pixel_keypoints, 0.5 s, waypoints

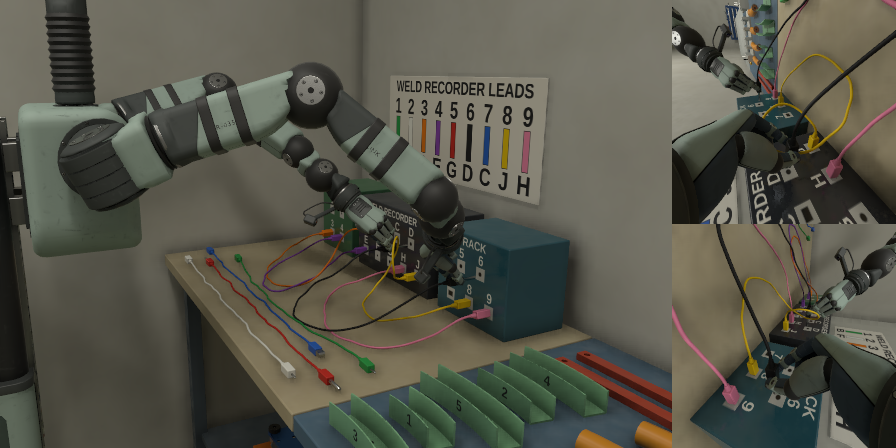R 208 94 1108, 58 68 46, -44 -21 87, 4, tips 13 26 105, 14 48 106, 5 37 55, -8 35 49. L 106 46 1307, 58 67 46, -44 -22 87, 2, tips 12 -29 105, 13 -52 106, 5 -37 54, -9 -36 48. Base. Camera 466, 0 -97 -24

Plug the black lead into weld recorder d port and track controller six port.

R587506501624576505618572501t501509498i501491497m500500500r500500500 L521472500551529500555532504t501492498i501508498m500500500r500500500 B500500500
